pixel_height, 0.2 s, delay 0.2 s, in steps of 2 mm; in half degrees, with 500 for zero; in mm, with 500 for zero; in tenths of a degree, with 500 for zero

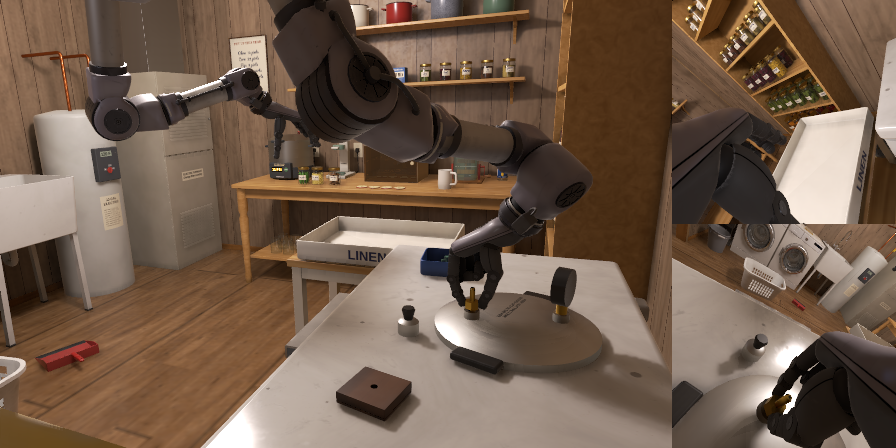R 207 300 696, 0 100 -1, -76 1 65, 5, tips 14 32 124, 22 61 125, 5 44 65, -12 41 58, -27 38 53. L -110 105 1293, 17 98 14, -90 21 -39, 96, tips 15 12 123, 26 -105 124, 5 -106 125, -16 -106 122, -40 -102 103. Base. Camera 1210, -1 24 97, 100 3 0

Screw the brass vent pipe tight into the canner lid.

R474298455501606499495t503512496i499486495m500501498r500502498l500501498 L296147553500500500500 B500500500
